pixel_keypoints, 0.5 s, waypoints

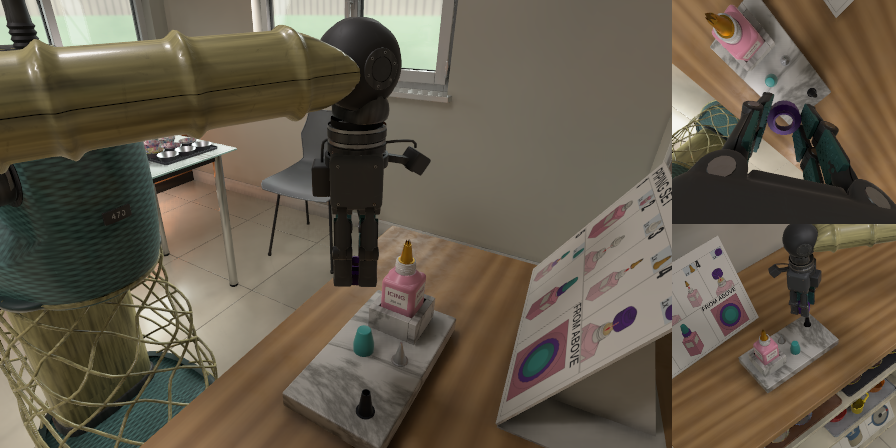R 24 47 519, 1 89 46, -4 46 -89, 38. Camera 488, 0 -89 -46

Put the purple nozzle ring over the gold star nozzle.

R578371669567481641577505662
